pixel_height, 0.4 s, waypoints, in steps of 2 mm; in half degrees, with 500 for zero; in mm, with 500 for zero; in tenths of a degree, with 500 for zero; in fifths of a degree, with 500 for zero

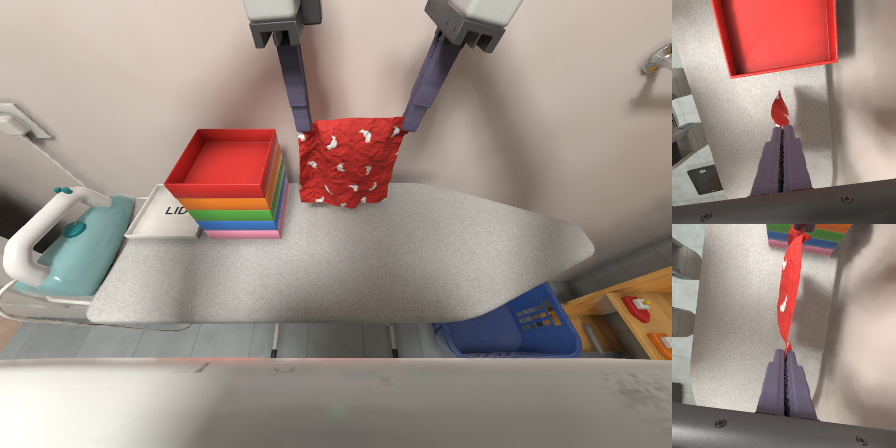R 121 203 349, -18 98 0, 0 0 100, 2. L -54 203 348, 6 100 0, 0 0 100, 2. Base. Head 0 55. Camera 1342, 0 82 57, 100 0 0

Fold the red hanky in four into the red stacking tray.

R410120569500500500498 L301121569500500500498 B500500500 E500500
